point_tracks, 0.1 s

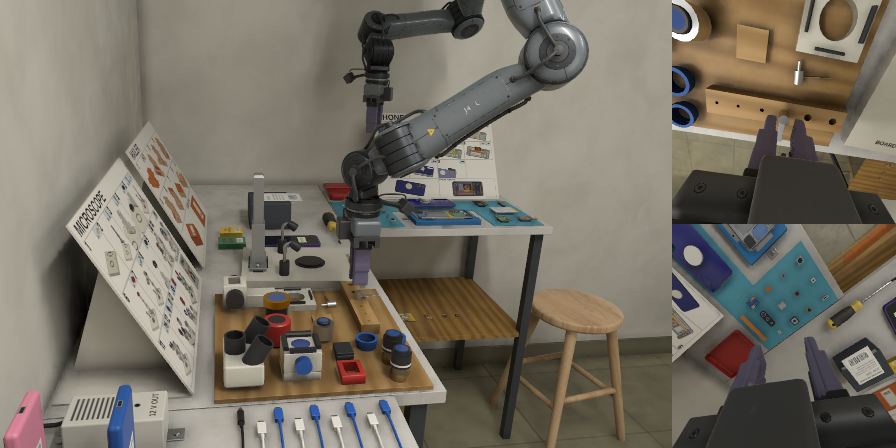R 107 -275 1697, -5 95 31, -31 28 -91, 46. L 43 98 1130, -5 95 31, -18 -31 93, 19. Base. Camera 515, 5 -95 -31
0: (375.6, 83.4, 1.660)
1: (375.6, 124.9, 1.727)
2: (369.7, 127.9, 1.667)
10: (361.6, 214.3, 1.093)
11: (355.3, 270.7, 1.148)
12: (359.8, 278.7, 1.112)
base: (0.000, 0.000, 0.000)

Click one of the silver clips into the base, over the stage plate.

0: (375.6, 83.4, 1.660)
1: (375.5, 124.9, 1.727)
2: (369.6, 127.9, 1.667)
10: (360.7, 225.2, 1.099)
11: (354.6, 280.8, 1.154)
12: (359.0, 289.1, 1.118)
